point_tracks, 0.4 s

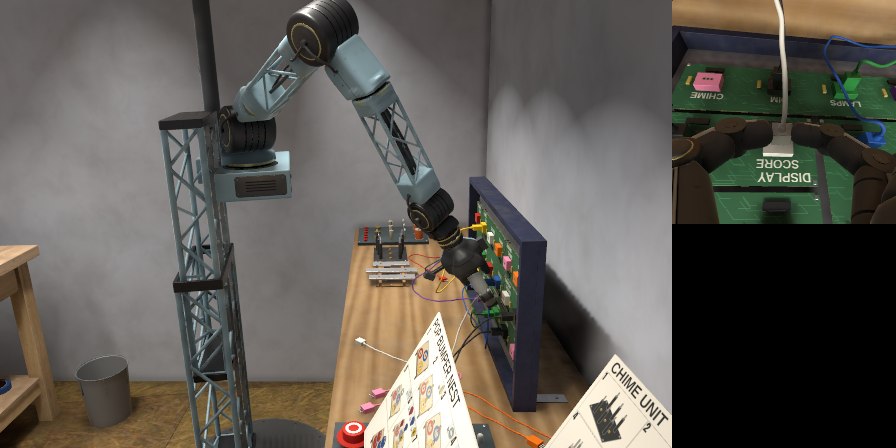R 376 183 1320, 56 79 24, 2 -31 95, 14, tips 0 -22 157, 30 122 159, 0 16 160, -30 122 159. Base. Camera 753, -5 -96 -28
0: (463.6, 259.8, 1.291)
1: (490.1, 300.7, 1.304)
2: (486.7, 294.6, 1.337)
3: (0.000, -0.022, 0.157)
4: (0.030, 0.122, 0.159)
5: (0.000, 0.016, 0.160)
6: (-0.030, 0.122, 0.159)
base: (0.000, 0.000, 0.000)

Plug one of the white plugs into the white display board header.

0: (467.6, 260.0, 1.290)
1: (493.4, 299.7, 1.310)
2: (491.3, 296.1, 1.329)
3: (0.000, -0.012, 0.153)
5: (0.000, 0.000, 0.152)
